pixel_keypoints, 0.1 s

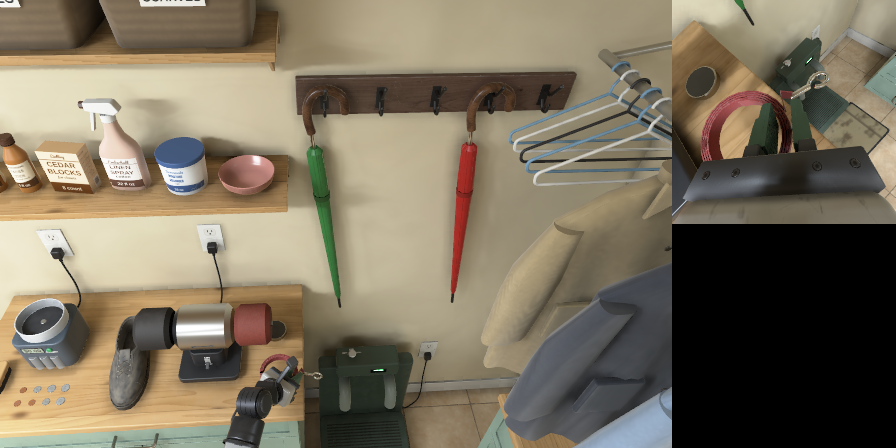R -121 435 1321, 45 -6 89, 82 43 -38, 19. Camera 1303, 2 -73 -69

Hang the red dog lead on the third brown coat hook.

R441752467465723464470731469
